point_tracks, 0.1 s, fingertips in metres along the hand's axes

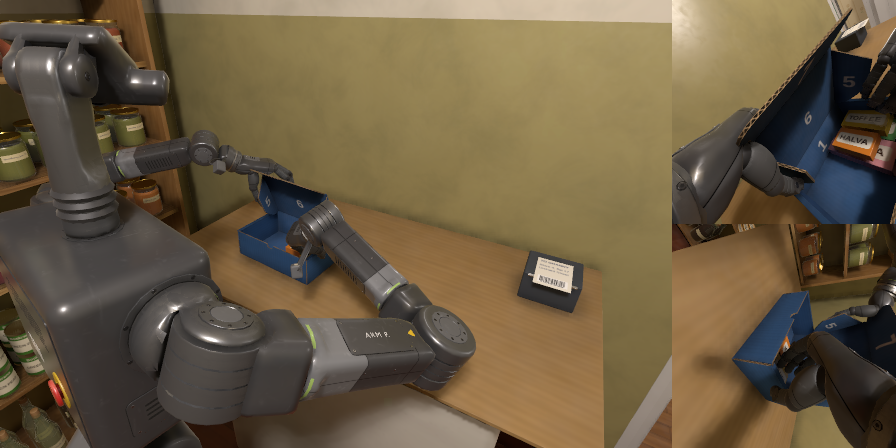R -55 71 949, 34 44 83, -84 -26 48, 28, tips 15 25 125, 21 68 126, 4 68 126, -13 70 121, -28 71 109. L -165 -79 1056, 33 76 56, -89 44 -8, 71, tips 15 -4 124, 21 -90 125, 4 -90 125, -13 -90 121, -27 -90 109. Base. Camera 1469, 1 -87 -49
0: (291.9, 231.0, 0.849)
1: (320.8, 254.3, 0.937)
2: (305.2, 248.7, 0.960)
3 thumb: (0.015, 0.025, 0.125)
4 index: (0.021, 0.068, 0.126)
5 middle: (0.004, 0.068, 0.126)
6 ring: (-0.013, 0.070, 0.121)
7 little: (-0.028, 0.071, 0.109)
10: (255.9, 156.8, 0.990)
11: (260.1, 201.4, 1.053)
12: (289.9, 187.1, 1.060)
13 thumb: (0.015, -0.004, 0.124)
14 index: (0.021, -0.090, 0.125)
15 middle: (0.004, -0.090, 0.125)
16 ring: (-0.013, -0.090, 0.121)
17 little: (-0.027, -0.090, 0.109)
base: (0.000, 0.000, 0.000)

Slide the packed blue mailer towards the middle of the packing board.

0: (294.8, 234.4, 0.863)
1: (321.5, 256.6, 0.953)
2: (309.0, 252.0, 0.972)
3 thumb: (0.015, 0.030, 0.125)
4 index: (0.021, 0.062, 0.126)
5 middle: (0.004, 0.062, 0.126)
6 ring: (-0.013, 0.065, 0.121)
7 little: (-0.028, 0.066, 0.109)
10: (255.8, 156.7, 0.989)
11: (260.5, 201.1, 1.052)
12: (289.5, 187.1, 1.060)
13 thumb: (0.017, -0.006, 0.124)
17 little: (-0.028, -0.092, 0.108)
